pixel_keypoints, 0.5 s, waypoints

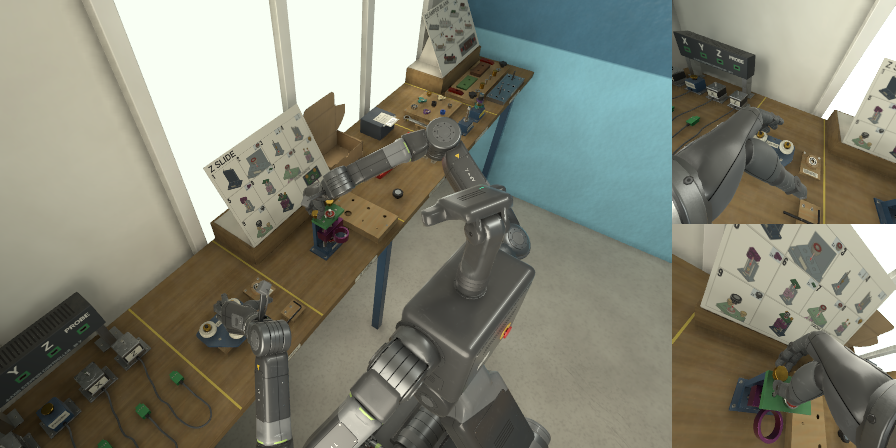R -65 -35 1335, 2 67 74, -62 -57 53, 18, tips 14 29 124, 24 62 126, 6 62 125, -10 43 56, -22 42 51. L -232 195 1082, 6 -14 99, 100 3 -5, 96, tips 15 12 123, 21 -106 124, 4 -106 125, -13 -107 122, -28 -104 102. Base. Camera 1145, -2 -67 -74

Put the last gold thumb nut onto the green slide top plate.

R477440499477486502480478498t502520494i498489497m500488495r500500500l501500501 L396636500432612500388610500 B500500500
